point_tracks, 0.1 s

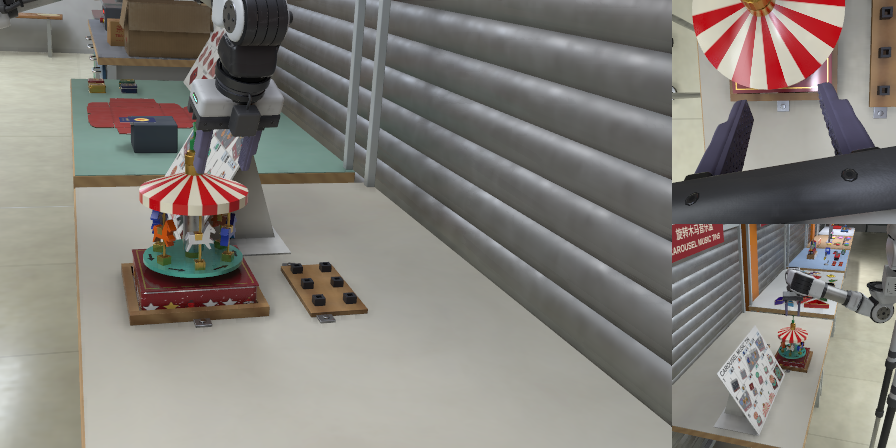R -155 -86 1095, -27 72 64, 88 -9 47, 54. Base. Camera 509, 7 -95 -31
0: (238.6, 87.7, 1.018)
1: (195.8, 161.7, 1.078)
2: (246.8, 158.9, 1.113)
base: (0.000, 0.000, 0.000)

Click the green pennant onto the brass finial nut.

0: (259.4, 130.8, 1.020)
1: (198.4, 199.1, 1.070)
2: (267.7, 191.2, 1.129)
